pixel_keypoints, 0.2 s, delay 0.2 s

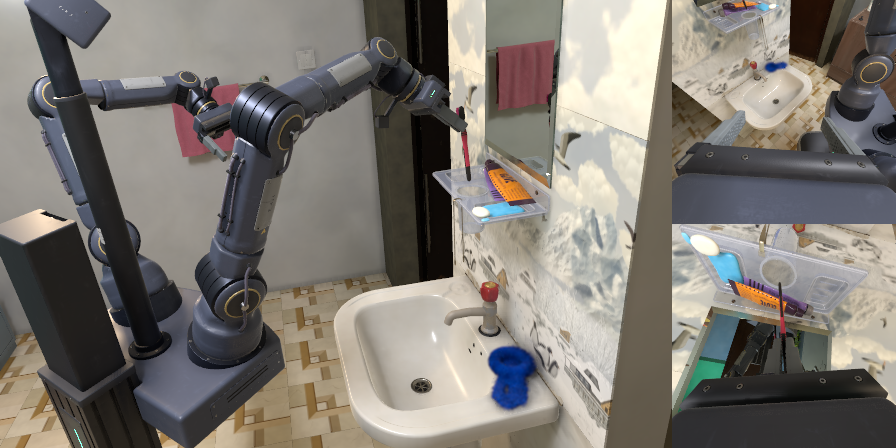R 254 -204 1096, 81 49 32, -28 -16 95, 5. L -235 -192 1315, 68 70 -21, -65 45 -60, 110. Camera 931, -11 -90 -42

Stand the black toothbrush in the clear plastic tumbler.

R578327512624375515619375509 L375336500
